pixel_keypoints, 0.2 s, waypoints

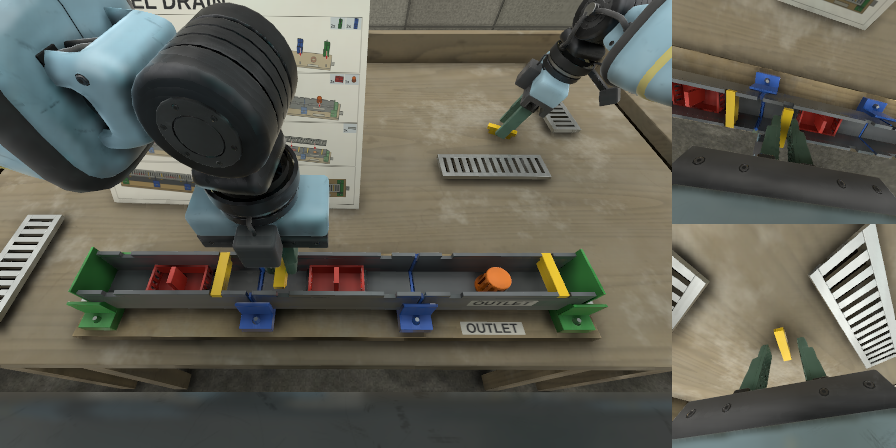R 339 -198 598, -23 44 87, -46 73 -50, 37. L -62 43 342, 0 56 83, 100 0 0, 11. Base. Head 0 56. Camera 412, 0 -56 -83

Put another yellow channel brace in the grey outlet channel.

R716280516667351502664363526 L426469538458563527436563527 E499500
